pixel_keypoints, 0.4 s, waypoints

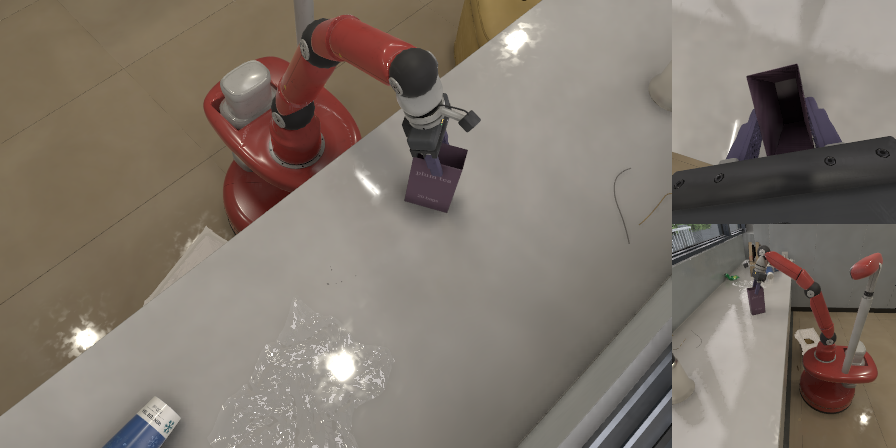R 197 -124 1105, 33 52 79, -32 85 -43, 47. Camera 1882, 0 -45 -89

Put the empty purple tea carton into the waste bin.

R582314473601363474592401476
